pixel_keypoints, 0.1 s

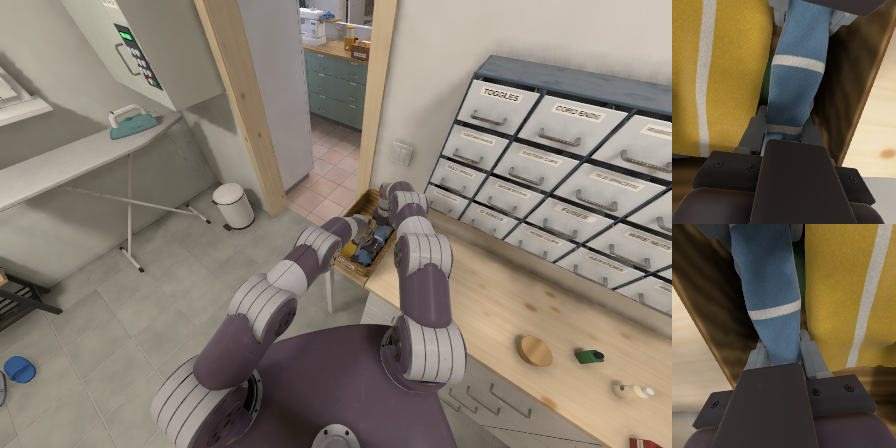R 206 36 990, 3 71 70, -80 -41 45, 43. L 130 114 930, 22 49 84, 80 40 -44, 46. Base. Head -11 52. Camera 830, 0 -62 -78

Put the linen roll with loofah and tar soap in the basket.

R549482503551515504541508499 L526521505536545506524536501
